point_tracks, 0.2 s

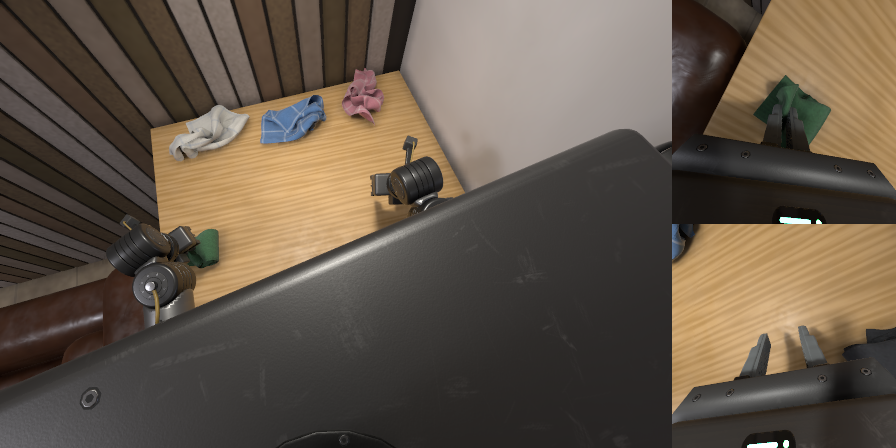R 125 -96 752, -11 -8 99, 99 -5 11, 40. L -371 61 736, -9 7 99, 81 -58 11, 8. Base. Head -24 68. Camera 1572, 0 -38 -93
0: (399.6, 182.7, 0.633)
1: (372.5, 185.9, 0.749)
2: (395.6, 185.0, 0.755)
10: (162.8, 248.3, 0.617)
11: (191.3, 244.3, 0.738)
12: (181.7, 250.8, 0.735)
base: (0.000, 0.000, 0.000)
head: (-0.418, 1.185)

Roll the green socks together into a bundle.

0: (399.4, 182.6, 0.633)
1: (372.4, 185.9, 0.749)
2: (395.5, 184.9, 0.755)
10: (163.0, 248.5, 0.619)
11: (191.0, 244.6, 0.740)
12: (181.6, 251.0, 0.737)
base: (0.000, 0.000, 0.001)
